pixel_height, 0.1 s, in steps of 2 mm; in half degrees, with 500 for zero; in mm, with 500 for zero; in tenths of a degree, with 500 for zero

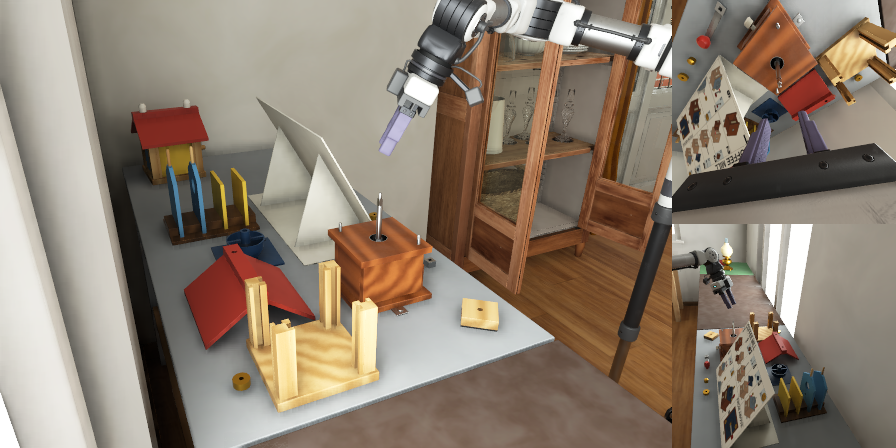R 86 244 846, -44 90 4, -10 0 -100, 40. Base. Camera 1288, 0 42 91, 100 0 0

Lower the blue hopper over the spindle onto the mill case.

R386142522 B501500500
